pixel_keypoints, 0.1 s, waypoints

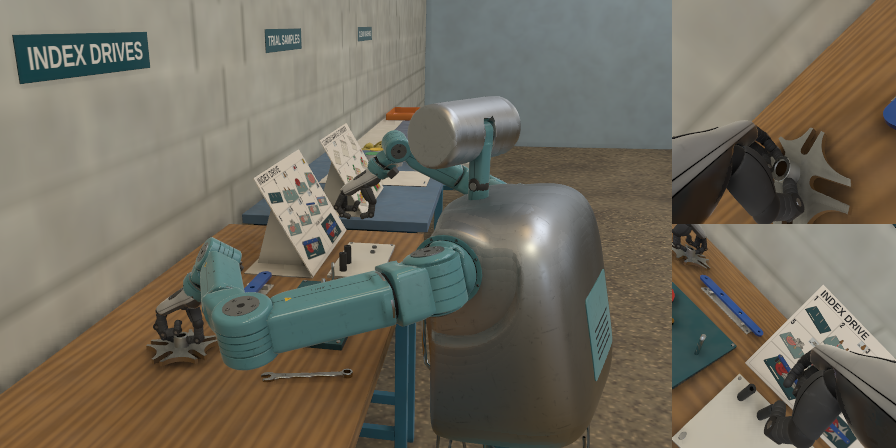R 52 -10 1737, 2 96 29, -98 -3 18, 13, tips 17 27 106, 18 66 108, 6 43 74. L -316 245 1338, 2 96 29, 97 5 -23, 13, tips 17 -26 107, 17 -65 108, 6 -44 67. Base. Camera 632, -2 -96 -29

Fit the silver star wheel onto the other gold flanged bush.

R518426500527493499511492500t500500501i500500500m500500499 L338582496348665497339664495t503476488i505523485m500500497 B500500500
